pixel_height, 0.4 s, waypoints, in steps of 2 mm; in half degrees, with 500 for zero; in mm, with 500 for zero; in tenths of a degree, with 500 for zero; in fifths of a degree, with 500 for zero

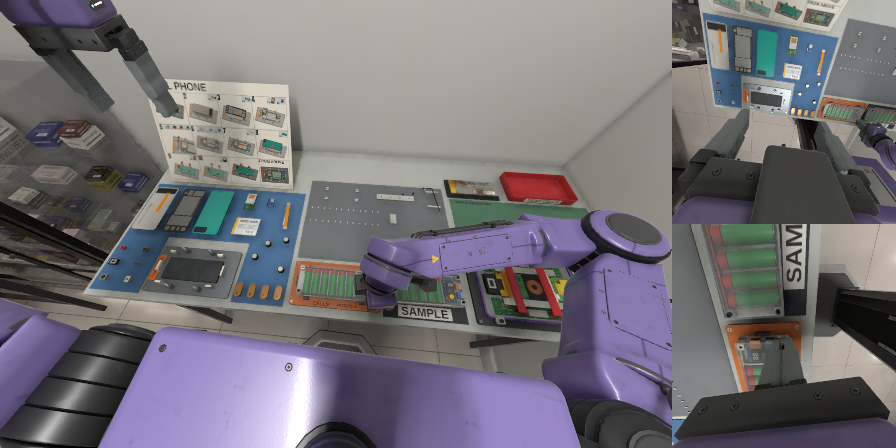R 83 536 136, 0 100 0, 6 0 -100, 5. L -300 184 327, 0 100 0, 99 0 -12, 94. Base. Head 7 58. Camera 1383, 0 85 53, 100 0 0

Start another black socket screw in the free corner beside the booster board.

R370295423500500500510 L132101599 B501500500
